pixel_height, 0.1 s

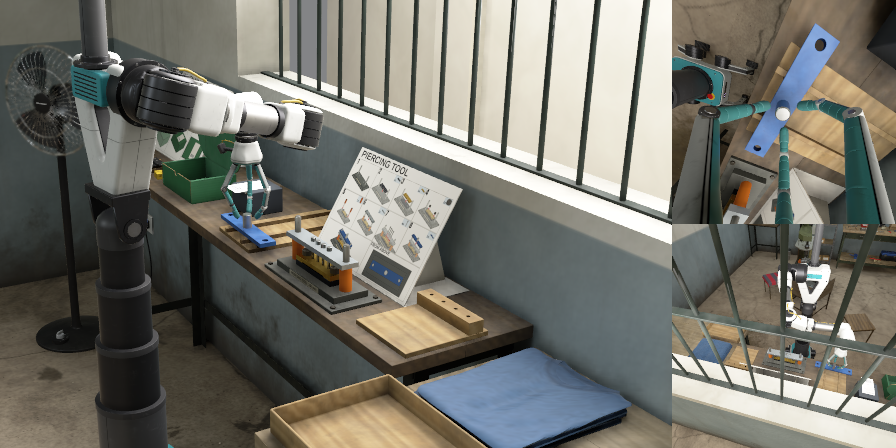R -228 839 2417, 0 100 0, 87 0 49, 46, tips 0 -30 199, 25 15 199, -25 15 199. Base. Camera 916, 0 34 94, 100 -1 0

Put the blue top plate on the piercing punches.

R247219056500500500501i501500500m500500500 B500500500
